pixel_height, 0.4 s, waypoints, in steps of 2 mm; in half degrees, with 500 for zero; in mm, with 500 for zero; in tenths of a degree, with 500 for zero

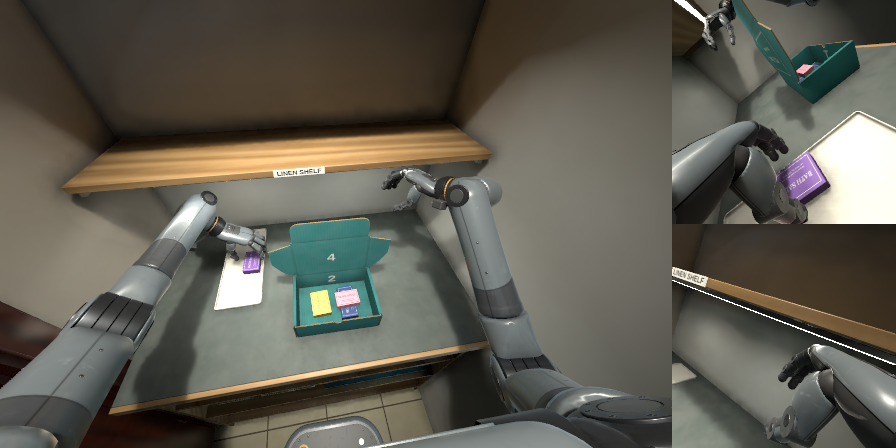R 165 398 521, -49 83 28, -34 -47 81, 52, tips 17 13 123, 27 81 125, 6 81 125, -16 81 121. L -300 620 474, 4 100 0, -99 4 -14, 69, tips 17 -4 124, 27 -89 125, 6 -89 125, -16 -90 121. Base. Camera 1524, 0 70 71, 100 0 0

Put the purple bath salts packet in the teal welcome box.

R392195563500500500501t500500500i500500500m500500500r500500500 L250259439500500500494t500497500i500504500m500504500r500505500 B500500500
